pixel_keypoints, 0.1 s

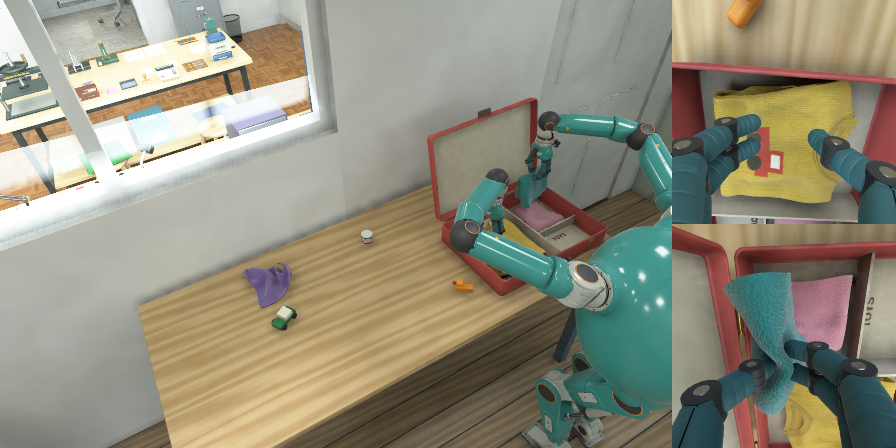R 774 -191 1799, 9 73 68, 48 57 -67, 4, tips 0 -12 144, 12 8 146, -12 10 146. L 535 29 1643, 8 73 67, -48 -56 67, 40, tips 0 29 146, 12 -28 147, -12 -28 147. Base. Camera 1334, -9 -74 -67

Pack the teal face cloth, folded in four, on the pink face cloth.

R701390508693427506696429510t500527484i500478489m500479489 L654473500642503502656519498t500500500i500500500m500500500 B500500500
